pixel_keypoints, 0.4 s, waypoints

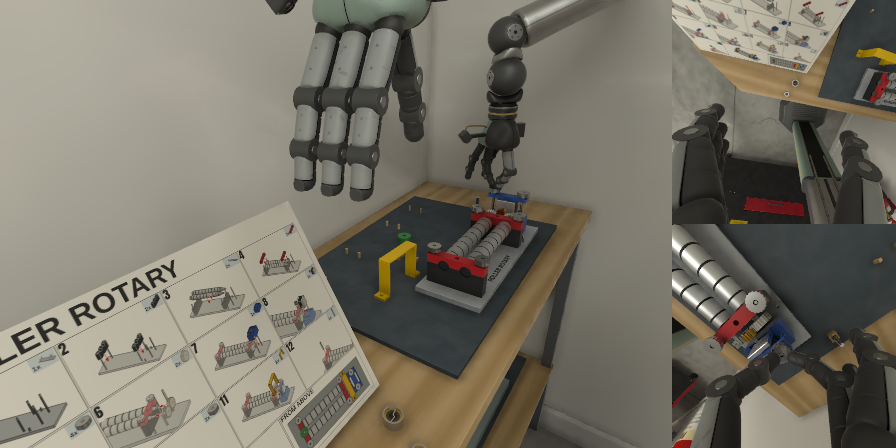R 373 -98 938, 7 90 42, -25 -40 88, 7, tips 0 -13 142, 23 78 145, 0 11 144, -23 78 145. L 36 -65 329, 6 90 43, 52 -40 75, 126, tips 0 76 145, 23 -74 147, 0 -74 147, -23 -74 147. Base. Camera 473, -6 -90 -43

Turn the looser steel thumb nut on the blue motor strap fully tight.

R662360500659438504655435497t500532479i500500500m500454460r500500500 L538134501t500500500i500500501m500500500r500500500 B500500500
